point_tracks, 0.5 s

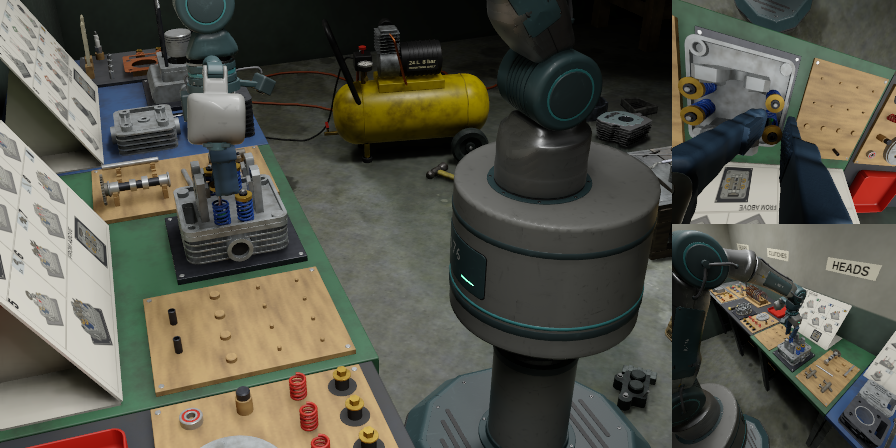R -152 -54 1112, 7 93 37, 20 35 -91, 23. Base. Camera 635, -4 -86 -51
0: (214.6, 99.4, 1.067)
1: (224.3, 179.6, 1.131)
2: (226.8, 189.1, 1.092)
base: (0.000, 0.000, 0.000)

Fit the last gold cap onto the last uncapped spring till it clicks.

0: (217.6, 113.5, 1.079)
1: (225.9, 193.5, 1.138)
2: (227.8, 201.0, 1.108)
